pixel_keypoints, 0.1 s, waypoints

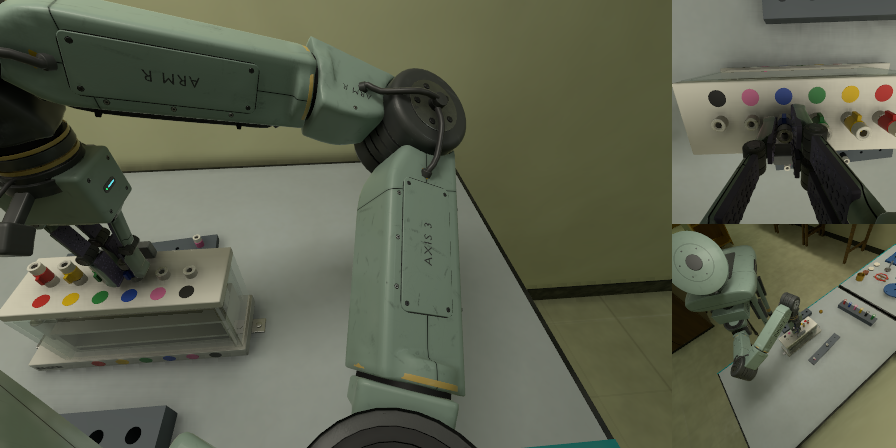R -252 48 370, -1 69 72, -100 2 -3, 13. Base. Head 26 46. Camera 482, 0 -70 -72

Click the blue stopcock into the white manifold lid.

R237457538308566527285567528 B500500500 E501500
